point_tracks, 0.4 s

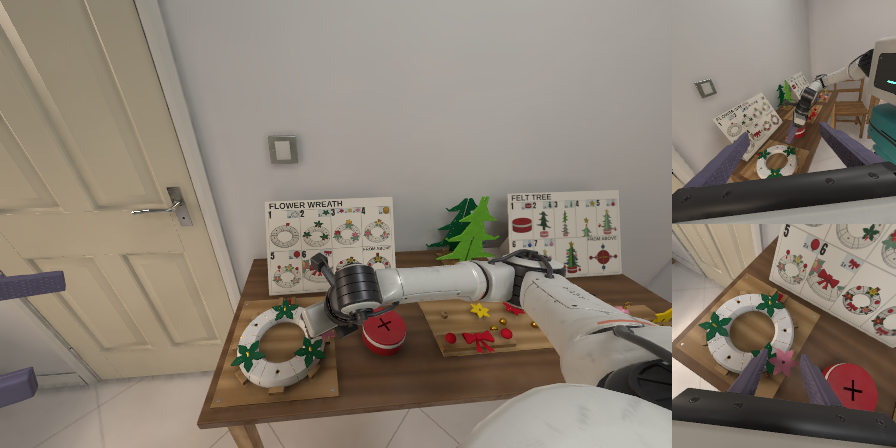R -27 239 552, -22 56 80, 87 -25 42, 59. L -294 98 230, 76 -5 65, 60 42 -68, 128. Base. Head -36 30. Camera 1364, 0 -87 -50
0: (334.7, 312.2, 0.456)
1: (307.7, 332.7, 0.536)
2: (338.0, 318.2, 0.568)
10: (-262.9, 383.9, 0.153)
11: (7.0, 392.7, 0.180)
12: (49.0, 279.3, 0.280)
base: (0.000, 0.000, 0.000)
head: (-0.627, 0.525)

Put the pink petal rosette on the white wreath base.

0: (318.9, 326.8, 0.463)
1: (293.0, 346.8, 0.538)
2: (321.5, 330.1, 0.575)
10: (-263.7, 383.8, 0.152)
11: (6.5, 392.6, 0.180)
12: (48.9, 279.1, 0.280)
head: (-0.625, 0.526)
